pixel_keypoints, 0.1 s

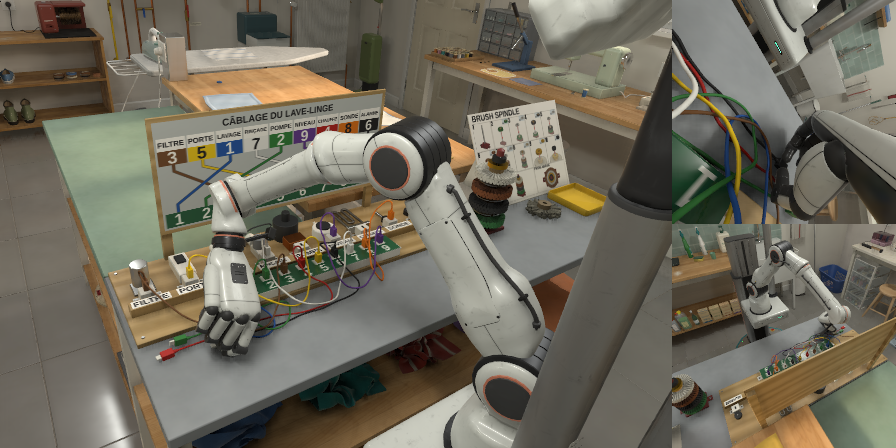R -234 240 983, -45 84 31, 52 53 -67, 2, tips 24 49 154, 26 81 156, 9 62 95, -14 57 85, -30 58 77. Base. Camera 727, 6 -86 -51

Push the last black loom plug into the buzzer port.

R407601492382674484386682489t500503499i500497499m500500499r499501499l501500500 B500500500
